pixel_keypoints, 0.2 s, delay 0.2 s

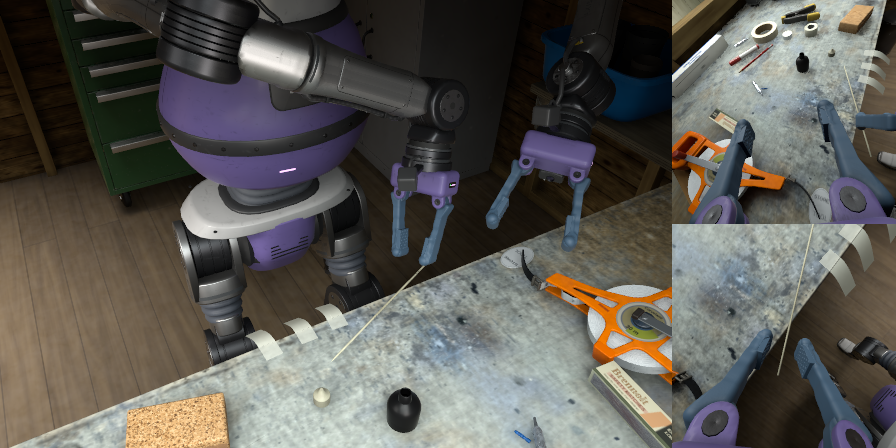R 113 37 846, -10 96 25, -77 -24 60, 30. L 247 4 738, -38 90 -20, -88 -29 37, 80. Camera 618, 0 -78 -63

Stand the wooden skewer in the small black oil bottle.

R607403571606523556585516547 L721381501654486500733521500
